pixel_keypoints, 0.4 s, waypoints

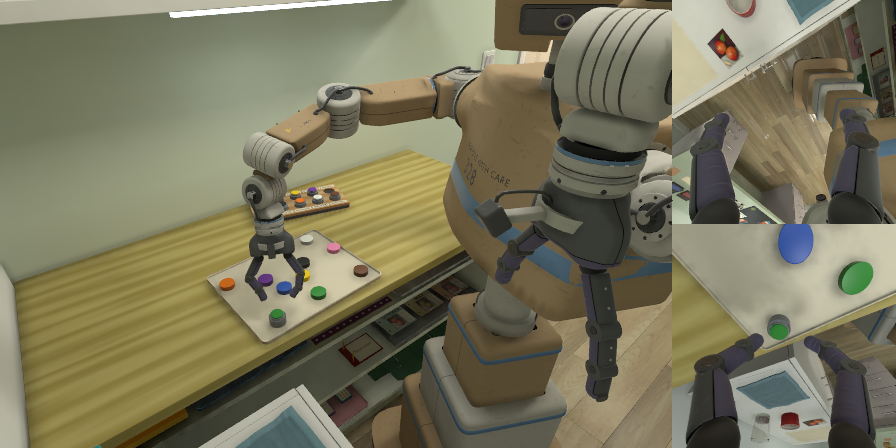R -125 150 884, 6 93 37, 99 -10 9, 47, tips 0 -32 146, 0 32 146. L 202 93 396, 3 85 52, -17 -51 84, 126, tips 0 75 146, 0 -74 147. Base. Camera 661, -3 -85 -52

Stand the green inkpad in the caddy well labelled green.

R433544494422621496456617493t500500500i500500500 L740481502 B500500500
